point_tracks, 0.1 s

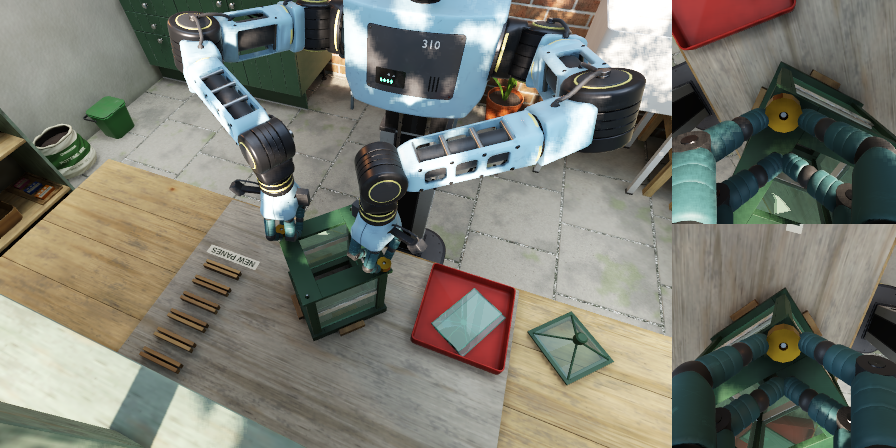R -94 11 732, 5 59 81, 18 -80 57, 18, tips 18 -18 130, 19 17 131, -19 5 127, -19 -5 126. L 73 60 686, 5 59 80, -67 62 -41, 18, tips 19 17 130, 19 -18 131, -19 -6 126, -19 4 126. Camera 810, -5 -59 -80
0: (277.8, 188.8, 0.635)
1: (286.1, 236.4, 0.721)
2: (290.9, 220.9, 0.743)
3: (0.018, -0.018, 0.130)
4: (0.019, 0.017, 0.131)
5: (-0.019, 0.005, 0.127)
6: (-0.019, -0.005, 0.126)
10: (376.3, 216.4, 0.589)
11: (367.2, 261.6, 0.678)
12: (379.9, 248.4, 0.694)
13: (0.019, 0.017, 0.130)
14: (0.019, -0.018, 0.131)
15: (-0.019, -0.006, 0.126)
16: (-0.019, 0.004, 0.126)

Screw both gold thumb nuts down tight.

0: (278.2, 188.6, 0.635)
1: (287.4, 233.1, 0.725)
2: (290.4, 223.7, 0.739)
3: (0.018, 0.005, 0.120)
4: (0.019, -0.015, 0.114)
5: (-0.019, -0.013, 0.115)
6: (-0.019, 0.012, 0.116)
10: (379.3, 214.4, 0.591)
11: (371.0, 256.5, 0.683)
12: (381.1, 250.6, 0.690)
13: (0.019, -0.004, 0.121)
14: (0.019, 0.014, 0.114)
15: (-0.019, 0.012, 0.116)
16: (-0.019, -0.013, 0.115)
